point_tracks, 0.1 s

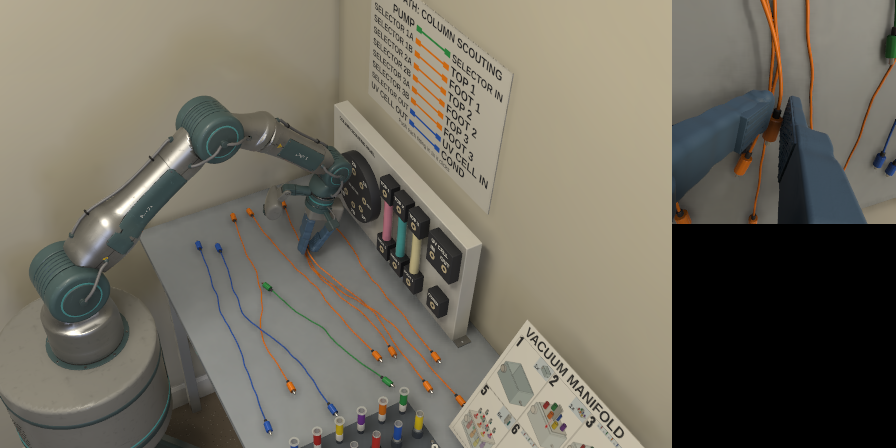R -78 58 2004, -27 77 58, -93 -7 -35, 11. Base. Camera 1451, 0 -73 -69
0: (316.1, 208.7, 1.935)
1: (309.5, 246.4, 2.010)
2: (297.9, 245.7, 1.999)
base: (0.000, 0.000, 0.000)

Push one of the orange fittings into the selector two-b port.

0: (316.1, 204.7, 1.930)
1: (310.7, 242.7, 2.005)
2: (300.8, 241.4, 1.999)
